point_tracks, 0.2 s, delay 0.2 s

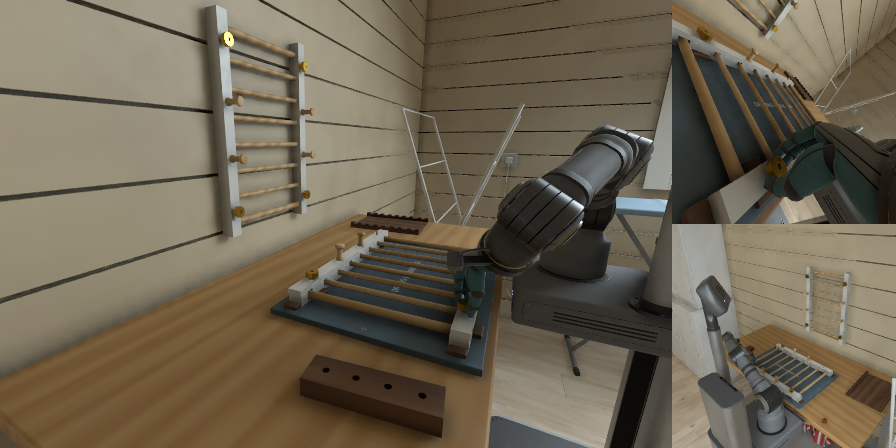R 208 125 521, -1 93 38, 6 -37 92, 23, tips 13 21 104, 20 57 107, 5 56 105. Base. Camera 309, 0 -97 -24
0: (479.6, 232.3, 0.476)
1: (470.5, 310.2, 0.501)
2: (462.2, 293.9, 0.541)
3: (0.013, 0.021, 0.104)
4: (0.020, 0.057, 0.107)
5: (0.005, 0.056, 0.105)
base: (0.000, 0.000, 0.000)

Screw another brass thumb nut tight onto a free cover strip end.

0: (485.2, 231.6, 0.483)
1: (485.8, 311.6, 0.500)
2: (453.4, 294.3, 0.543)
3: (0.013, 0.015, 0.104)
4: (0.020, 0.065, 0.106)
5: (0.005, 0.064, 0.105)
